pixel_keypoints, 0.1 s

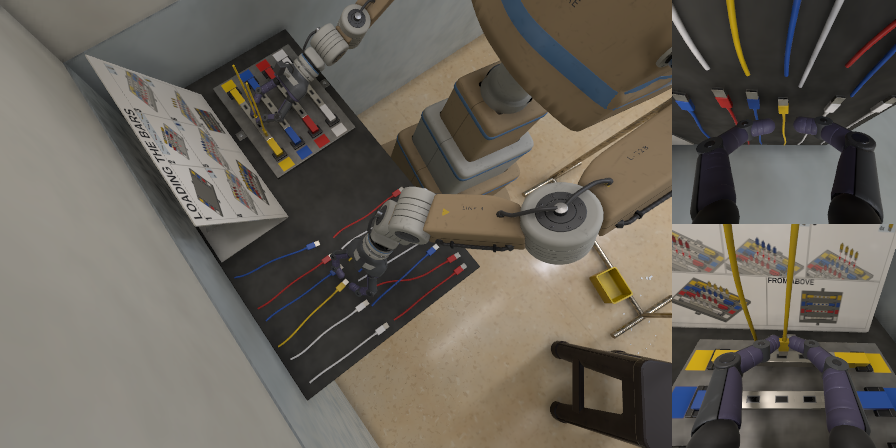R -192 -267 886, -75 60 28, -56 -80 19, 7, tips 0 -12 145, 0 12 146. L 20 134 825, -39 58 72, 70 69 -17, 19, tips 0 18 131, 0 -17 130. Base. Camera 860, 0 -25 -97

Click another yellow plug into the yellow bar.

R457286500423341501420333499t500523487i500464478 L531545500513593501503577499t500500500i500500500 B500500500
